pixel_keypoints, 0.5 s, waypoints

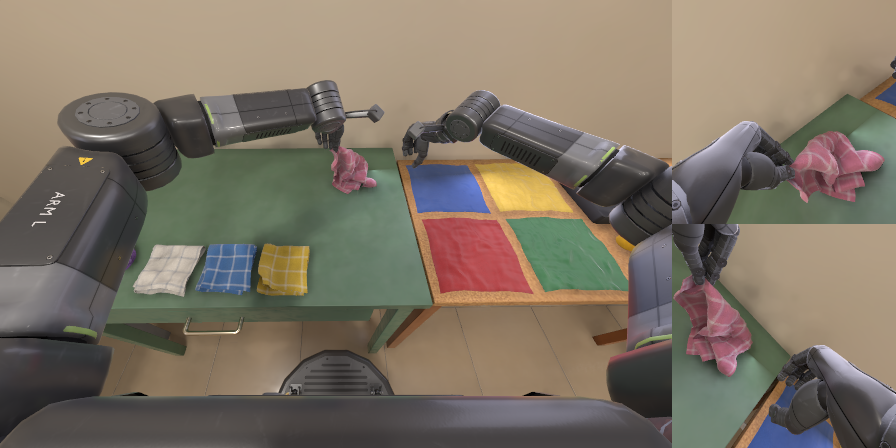R 215 -189 666, -3 51 86, -26 -83 49, 34, tips 15 22 124, 21 71 126, 4 72 126, -12 72 122, -28 73 109. L -2 -220 659, 1 46 89, -2 89 -46, 0, tips 15 -41 126, 21 -53 126, 4 -48 125, -12 -46 121, -28 -49 109. Base. Head 0 52. Camera 1416, 0 -60 -80

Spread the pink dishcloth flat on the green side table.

R600359417583421446574401431t500500500i500500500m500500500r500500500l500500500 L494297352496364389497354387t504466483i498520491m501508495r500500500l500500500 B500500500
